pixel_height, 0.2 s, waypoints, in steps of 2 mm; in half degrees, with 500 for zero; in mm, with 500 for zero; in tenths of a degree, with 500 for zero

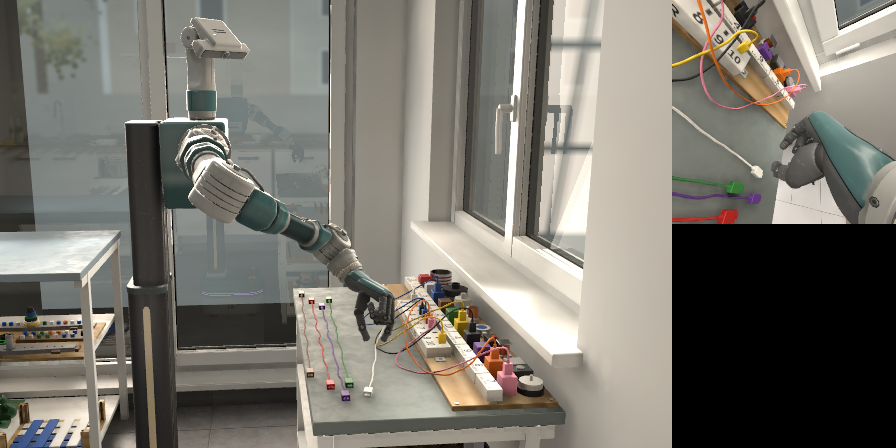R 87 527 1396, -4 89 -45, 99 -3 -15, 11, tips 15 28 124, 15 65 125, 6 44 75, -10 40 66, -21 39 59. Base. Camera 1434, 0 20 98, 100 -1 0

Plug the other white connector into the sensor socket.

R369369424498500500501t500500500i500501500m500500500r500500500l500500500 B500500500
